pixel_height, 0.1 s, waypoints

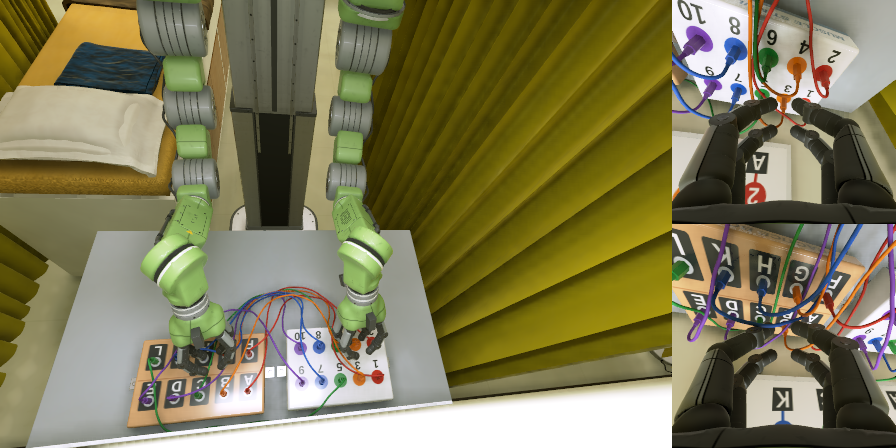R -138 719 105, 16 89 -42, 94 0 34, 17, tips 18 -17 147, 18 16 147, -18 16 146, -18 -17 147. L 163 701 138, 14 89 -43, 94 1 34, 15, tips 18 15 147, 18 -15 146, -18 -15 147, -18 16 147. Base. Camera 851, 14 84 53, 99 -16 0

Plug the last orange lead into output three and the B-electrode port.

R199319163497510499541t500479500i500523500m500523500r500478500 L355307183497516499541t500523500i500478501m500478500r500522500 B501500500
